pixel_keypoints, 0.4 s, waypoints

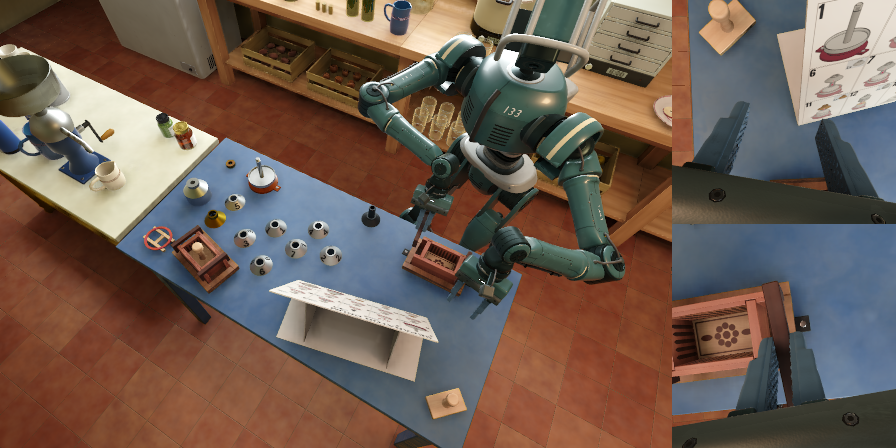R 265 7 1178, -19 80 57, -90 -37 24, 12. L 310 197 931, -27 74 62, -73 -57 36, 56. Base. Camera 1152, 0 -53 -85

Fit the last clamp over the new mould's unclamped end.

R597453500587504501582500499 L651571500 B500540473
